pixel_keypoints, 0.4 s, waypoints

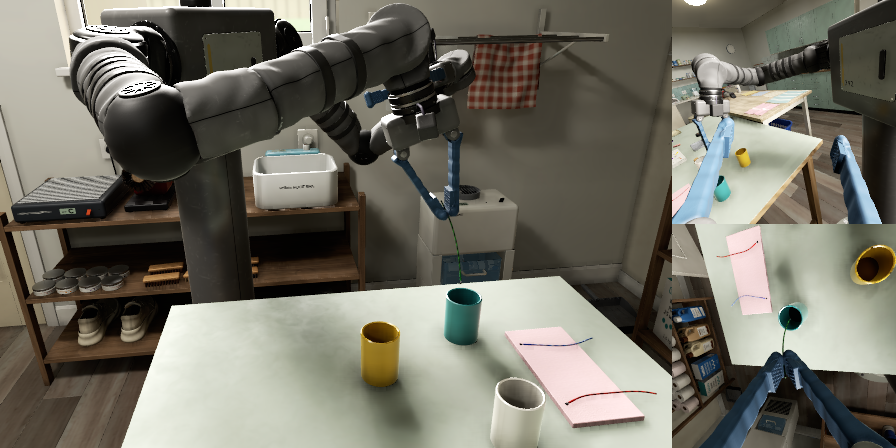R 165 -23 752, 34 86 38, -93 37 -1, 0. L 121 -275 1019, -66 36 -66, -68 10 73, 124. Camera 1279, -2 -92 -38

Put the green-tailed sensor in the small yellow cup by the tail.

R511398420545518399532523410
